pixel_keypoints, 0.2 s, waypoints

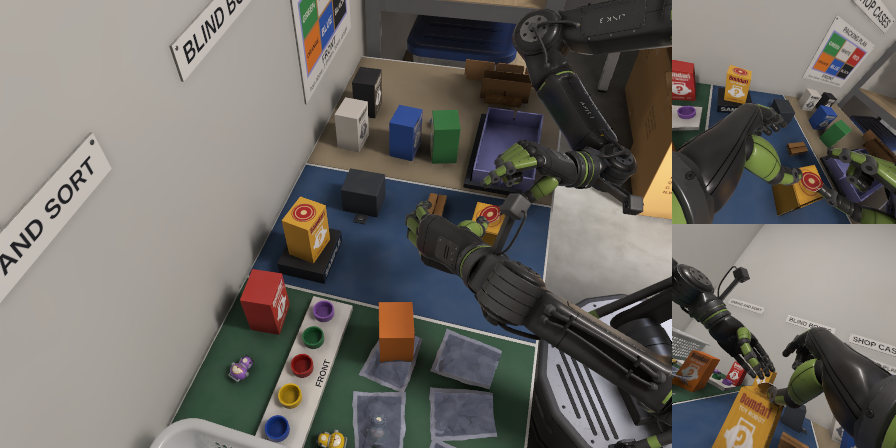R 255 -46 880, -85 51 13, -46 -58 -67, 37, tips 16 10 124, 15 81 126, 6 43 74, -10 40 66, -21 39 60. L 184 -13 873, 34 -31 89, 93 22 -28, 72, tips 15 -3 124, 21 -90 125, 4 -90 126, -13 -91 122, -28 -92 108. Base. Camera 789, -7 -65 -75

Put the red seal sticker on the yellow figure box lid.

R724396500661470498653440502t500500500i500500500m500500499r500500500l500500500 L603522503643494504588476502t500500500i500500500m500499500r500500500l500500500 B500500500
